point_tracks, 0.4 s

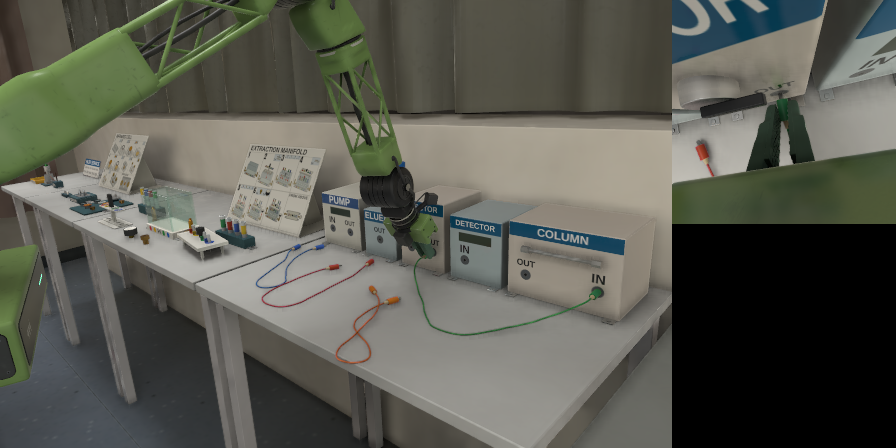R 224 77 1230, 48 64 60, 68 15 -71, 12. Base. Camera 489, -8 -96 -28
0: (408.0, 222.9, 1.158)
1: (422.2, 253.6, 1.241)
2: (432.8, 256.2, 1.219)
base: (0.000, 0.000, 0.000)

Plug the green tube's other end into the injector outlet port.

0: (412.3, 221.2, 1.168)
1: (428.1, 252.0, 1.247)
2: (434.8, 253.6, 1.233)
